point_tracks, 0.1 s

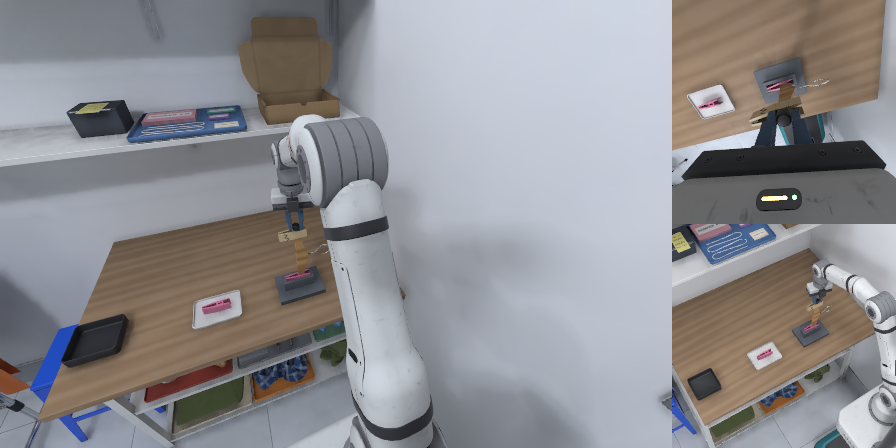R -121 4 796, 0 79 61, 99 -10 13, 21. Base. Camera 768, 0 -79 -61
0: (290.8, 189.5, 0.723)
1: (287.8, 224.8, 0.793)
2: (301.6, 223.5, 0.799)
base: (0.000, 0.000, 0.000)

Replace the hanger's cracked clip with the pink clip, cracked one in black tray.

0: (290.7, 189.7, 0.723)
1: (285.2, 225.1, 0.793)
2: (304.1, 223.7, 0.799)
